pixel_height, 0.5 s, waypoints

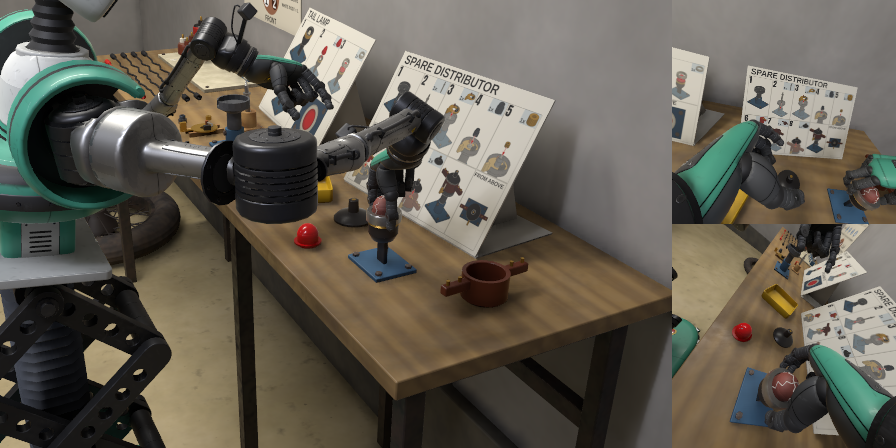R 88 548 1201, 1 100 -2, -21 3 98, 65, tips 15 7 125, 24 87 126, 7 87 125, -10 40 66, -22 39 60. L -40 428 1401, 55 66 -51, -68 0 -73, 49, tips 15 -3 125, 15 -91 125, 6 -43 74, -10 -40 66, -22 -39 60. Base. Camera 646, 1 43 90, 100 -1 0

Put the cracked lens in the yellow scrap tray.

R383212099502606498499t500500500i500500500m500500500r500500500l501500499 L310107217500500500499t500500500i500500500m500500499r500500500l500500499 B500500500
